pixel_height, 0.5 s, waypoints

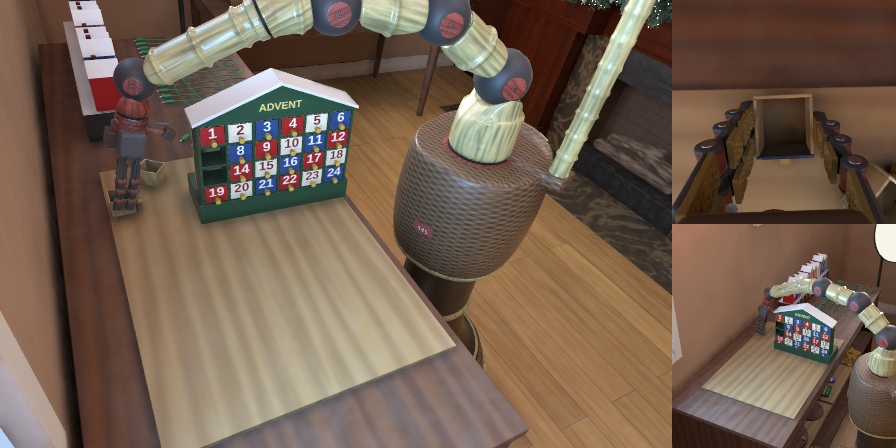R -412 721 881, -23 97 -12, -46 0 89, 49. Camera 778, 7 65 76, 99 -11 0

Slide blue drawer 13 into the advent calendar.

R102180131500523500496
